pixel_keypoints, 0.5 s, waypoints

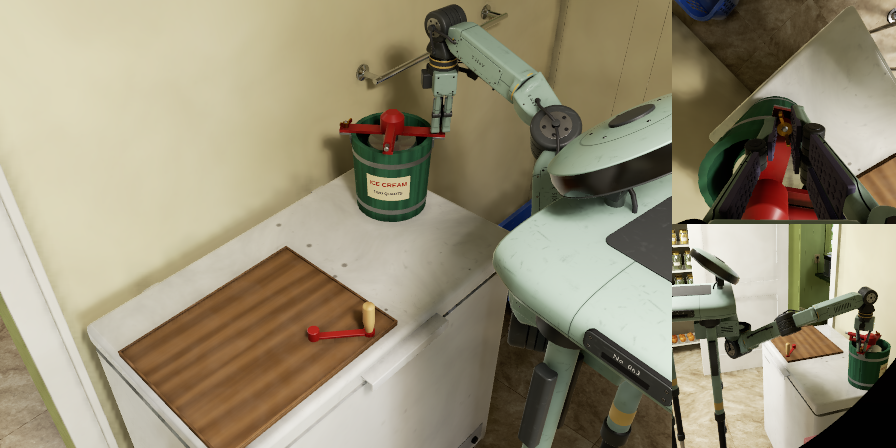R 248 -241 1617, 4 78 62, 5 62 -78, 14. Base. Camera 1067, -4 -78 -62

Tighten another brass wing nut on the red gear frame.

R605279500595338508608357493 B500500500
